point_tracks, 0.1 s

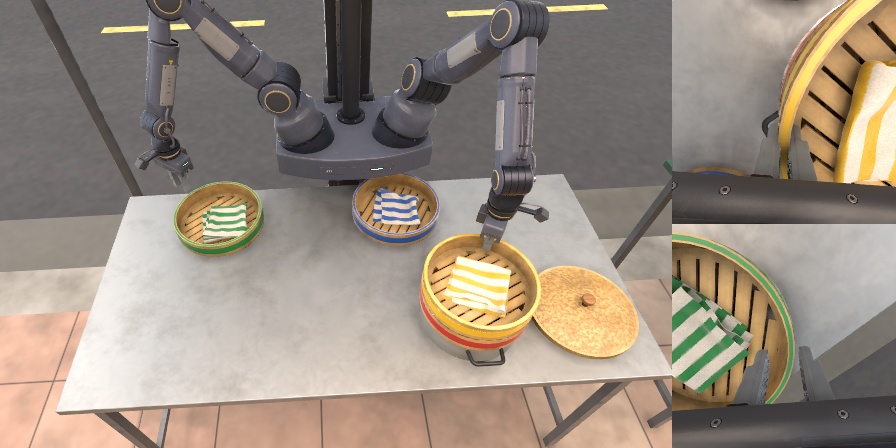R -465 -119 1353, 2 65 76, -84 -39 37, 28. L 386 49 1138, 2 65 76, -46 68 -57, 6. Base. Camera 1796, -2 -65 -76
0: (168.7, 152.7, 1.262)
1: (186.6, 186.3, 1.344)
2: (175.1, 180.6, 1.362)
10: (499.1, 210.6, 1.047)
11: (485.6, 246.1, 1.130)
12: (488.3, 238.8, 1.145)
base: (0.000, 0.000, 0.000)

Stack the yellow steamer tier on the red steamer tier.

0: (168.8, 152.7, 1.262)
1: (186.6, 186.3, 1.344)
2: (175.1, 180.6, 1.362)
10: (498.9, 210.9, 1.048)
11: (485.7, 245.8, 1.133)
12: (487.8, 240.3, 1.144)
